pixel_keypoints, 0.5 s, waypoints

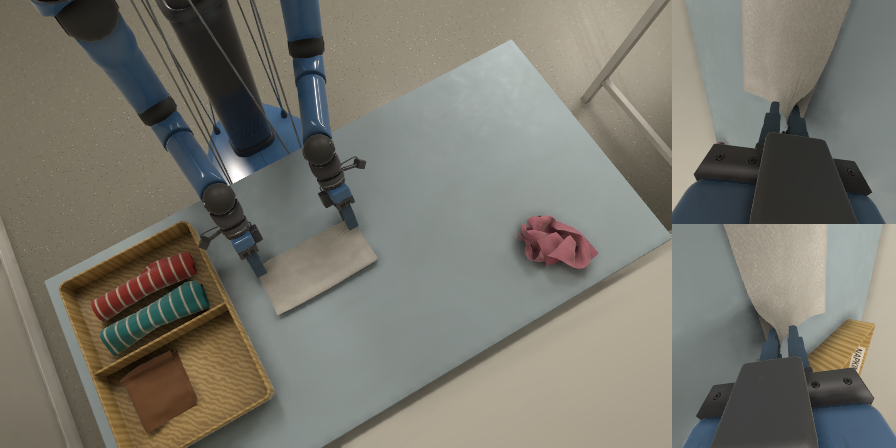R -198 116 1328, 35 79 51, 33 40 -85, 15. L 38 -5 1358, 36 78 51, -33 -40 85, 15. Base. Camera 1318, -4 -31 -95

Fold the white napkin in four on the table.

R397496491417547491419556490 L494424491509478491514485491 B500500500
